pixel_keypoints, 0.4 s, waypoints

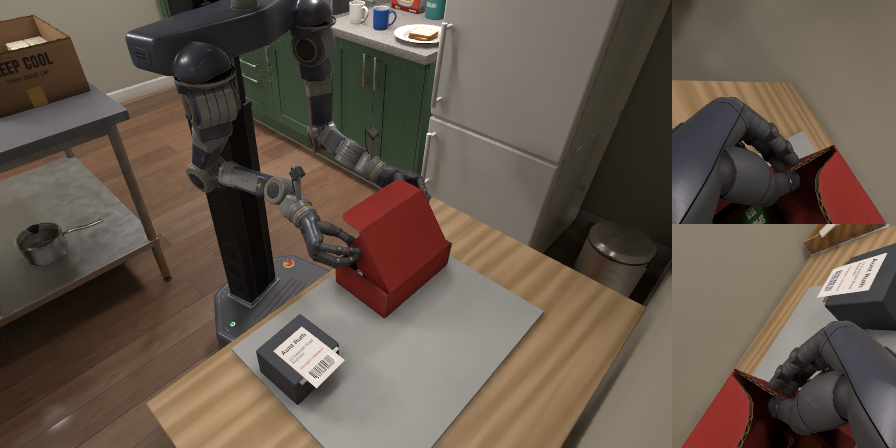R 41 55 965, 95 30 -7, -27 71 -65, 4, tips 13 36 125, 21 53 125, 3 56 127, -13 53 123, -28 49 109. L 200 -47 1083, 24 76 -61, -96 8 -27, 3, tips 13 -37 125, 21 -53 125, 4 -56 126, -14 -55 123, -28 -50 110. Base. Camera 1618, -1 -76 -65

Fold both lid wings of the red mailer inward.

R465518506518536507517544511t503517495i499494498m501493497r501494497l500500500 L565423507576474507581473504t504482494i500505499m500508497r502507496l500500500 B499500501
